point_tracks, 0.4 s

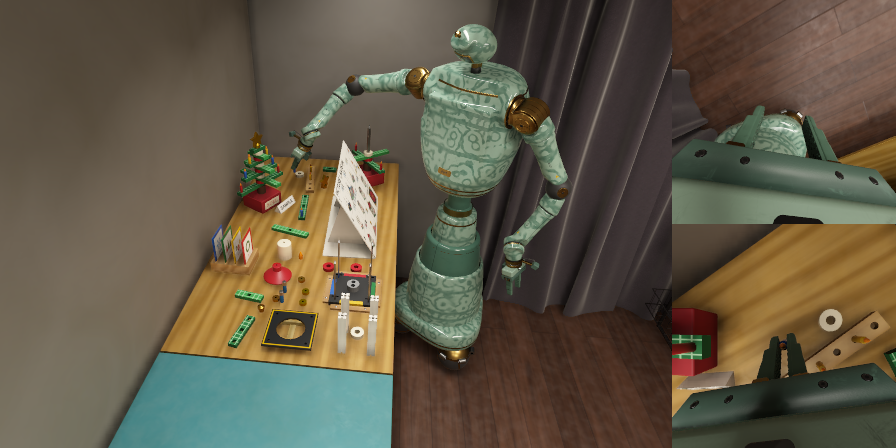R -197 -274 2308, -40 64 65, 42 -50 76, 10. L 749 270 2049, 16 87 46, -72 43 -55, 54. Base. Camera 1954, 0 -83 -56
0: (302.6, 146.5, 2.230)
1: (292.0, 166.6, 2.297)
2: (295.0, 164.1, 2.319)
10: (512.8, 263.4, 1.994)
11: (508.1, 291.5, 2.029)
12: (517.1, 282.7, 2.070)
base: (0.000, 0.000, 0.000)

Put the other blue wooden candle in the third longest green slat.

0: (301.8, 147.2, 2.224)
1: (291.0, 168.5, 2.281)
2: (291.9, 166.5, 2.298)
